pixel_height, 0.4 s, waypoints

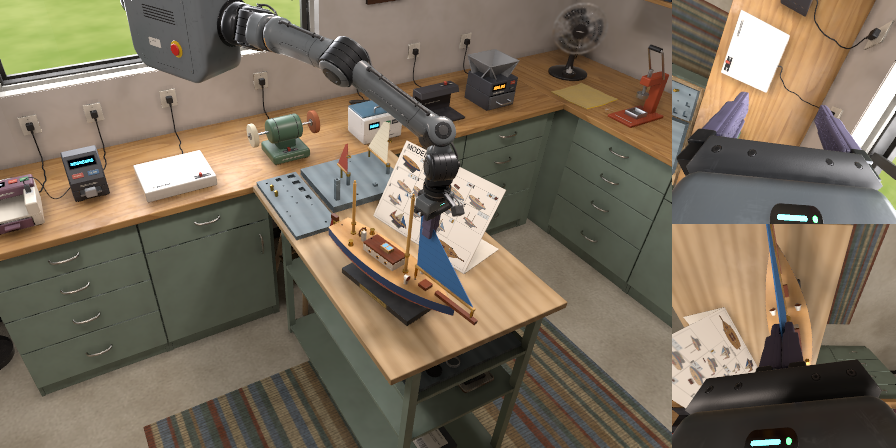R 250 917 1168, -3 100 3, -78 0 -63, 5. L -629 778 2137, -24 94 -25, -66 3 75, 94. Base. Camera 1237, 0 61 79, 100 0 0

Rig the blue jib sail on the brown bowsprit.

R428232314500500500495 L172047459500500500500 B500500500
